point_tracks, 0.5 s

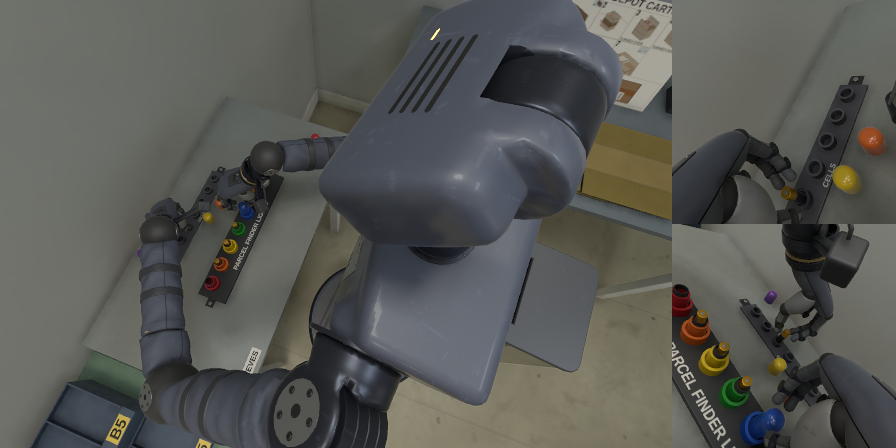R -252 -53 904, -1 34 94, -100 7 -3, 27, tips 15 26 124, 24 67 126, 6 68 126, -10 40 66, -22 40 59. L -415 -5 918, -1 34 94, 56 78 -28, 22, tips 15 -29 124, 24 -65 125, 6 -65 125, -10 -40 66, -22 -39 59. Base. Camera 1777, 0 -34 -94
0: (227.4, 182.6, 0.791)
1: (249.3, 202.4, 0.905)
2: (231.8, 203.6, 0.903)
3: (0.015, 0.026, 0.124)
4: (0.024, 0.067, 0.126)
5: (0.006, 0.068, 0.126)
6: (-0.010, 0.040, 0.066)
7: (-0.022, 0.040, 0.059)
10: (161.1, 204.0, 0.805)
11: (185.5, 227.3, 0.912)
12: (178.8, 215.3, 0.924)
13: (0.015, -0.029, 0.124)
14: (0.024, -0.065, 0.125)
15: (0.006, -0.065, 0.125)
16: (-0.010, -0.040, 0.066)
17: (-0.022, -0.039, 0.059)
base: (0.000, 0.000, 0.000)

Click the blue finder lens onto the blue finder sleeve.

0: (229.7, 185.1, 0.804)
1: (250.8, 204.3, 0.918)
2: (233.9, 205.5, 0.916)
3: (0.015, 0.027, 0.124)
4: (0.023, 0.067, 0.126)
5: (0.006, 0.067, 0.125)
7: (-0.021, 0.040, 0.059)
10: (161.1, 204.1, 0.806)
11: (185.5, 227.4, 0.913)
12: (178.8, 215.4, 0.924)
13: (0.015, -0.028, 0.124)
14: (0.024, -0.066, 0.125)
15: (0.006, -0.066, 0.125)
16: (-0.009, -0.041, 0.066)
17: (-0.022, -0.040, 0.059)
